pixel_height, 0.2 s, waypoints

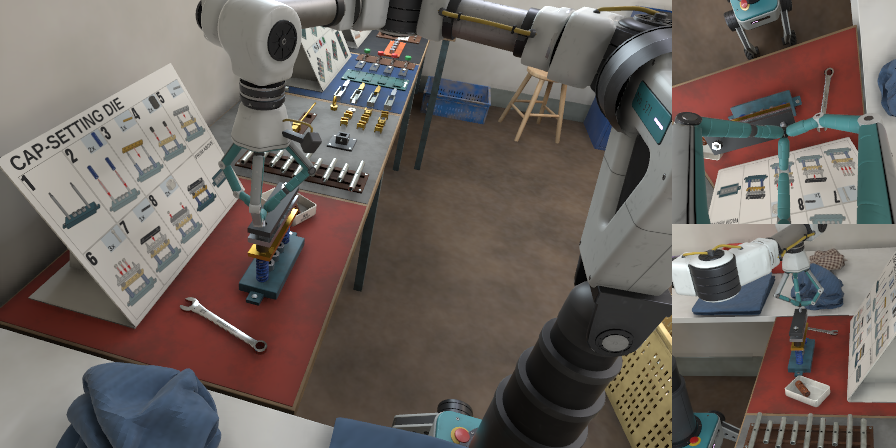R -74 457 597, 0 100 0, -88 0 -48, 7, tips 0 -8 166, 10 5 167, -9 5 167. Base. Camera 597, 6 60 80, 100 -9 0

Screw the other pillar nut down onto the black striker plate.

R262222140500500500493t500505498i492497496m506496497 B500500500
